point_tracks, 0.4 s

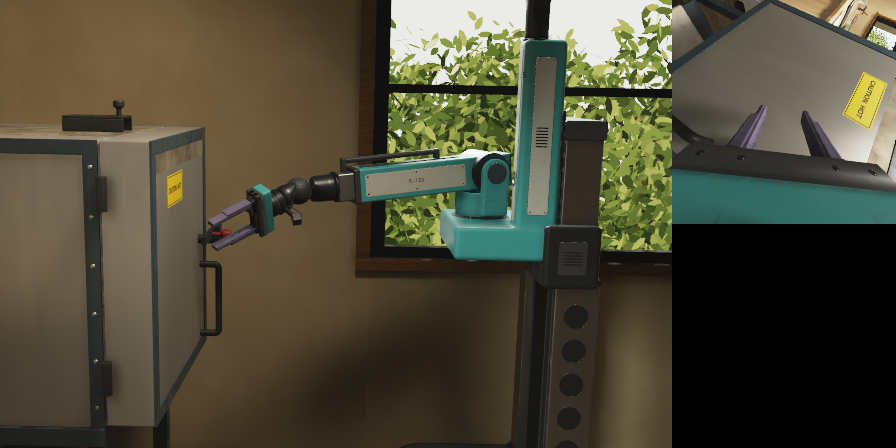R -301 25 2018, -75 42 -51, -4 -80 -60, 64. Camera 1425, 2 -99 -16
0: (253.3, 213.0, 2.080)
1: (217.3, 246.1, 2.044)
2: (212.9, 219.6, 1.993)

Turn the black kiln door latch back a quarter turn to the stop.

0: (256.2, 225.6, 2.074)
1: (215.0, 253.5, 2.047)
2: (209.7, 223.8, 2.011)
